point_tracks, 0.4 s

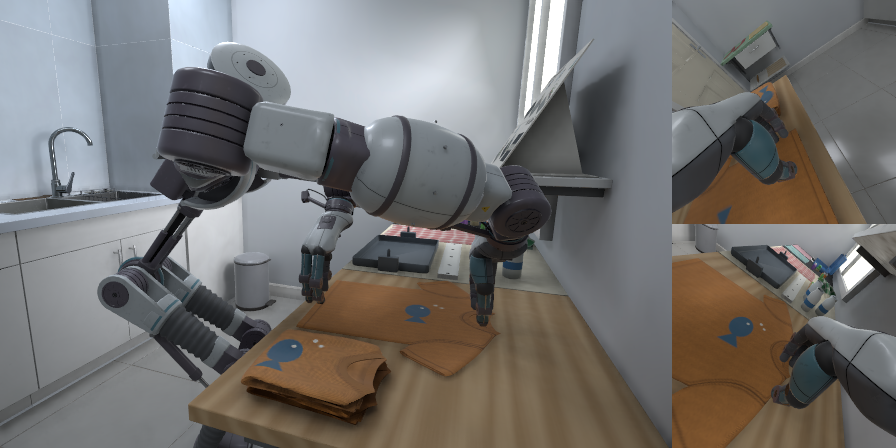R 279 161 726, 0 98 19, 29 -18 94, 48, tips 22 24 153, 30 92 155, 6 93 154. L -37 140 822, -2 98 19, 29 -18 94, 48, tips 22 -24 153, 30 -92 154, 6 -92 154. Base. Camera 358, 1 -98 -19
0: (485.5, 246.2, 0.703)
1: (481.9, 314.2, 0.694)
2: (479.4, 300.3, 0.758)
3: (0.022, 0.024, 0.153)
4: (0.030, 0.092, 0.155)
5: (0.006, 0.093, 0.154)
10: (318.4, 233.7, 0.799)
11: (323.0, 282.6, 0.854)
12: (312.6, 293.2, 0.790)
13: (0.022, -0.024, 0.153)
14: (0.030, -0.092, 0.154)
15: (0.006, -0.092, 0.154)
base: (0.000, 0.000, 0.000)

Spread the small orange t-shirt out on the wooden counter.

0: (483.6, 258.8, 0.705)
1: (479.7, 326.6, 0.697)
2: (477.5, 311.3, 0.761)
4: (0.030, 0.093, 0.155)
5: (0.006, 0.093, 0.155)
10: (317.6, 245.0, 0.802)
11: (322.0, 293.3, 0.856)
12: (311.6, 304.4, 0.792)
